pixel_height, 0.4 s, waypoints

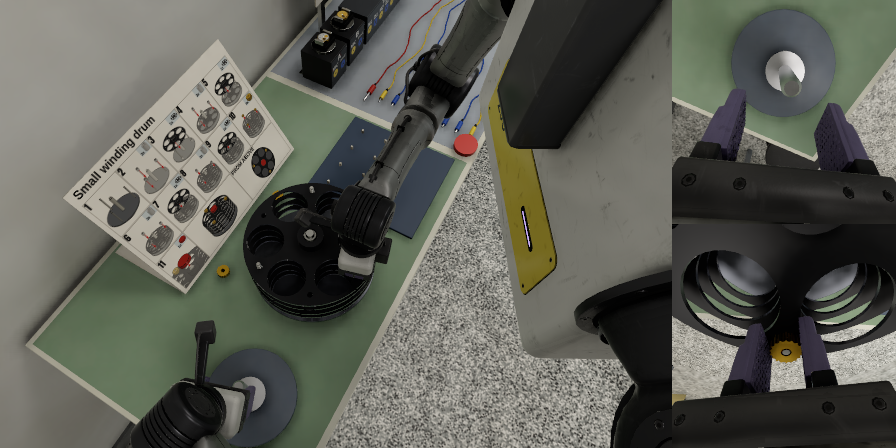R 35 730 304, 0 100 0, 24 0 97, 27. L -173 716 83, 6 95 30, 98 0 -18, 62. Base. Camera 880, -1 89 46, 100 1 0

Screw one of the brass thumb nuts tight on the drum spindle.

R363263150499500500499 L225396164500500500500
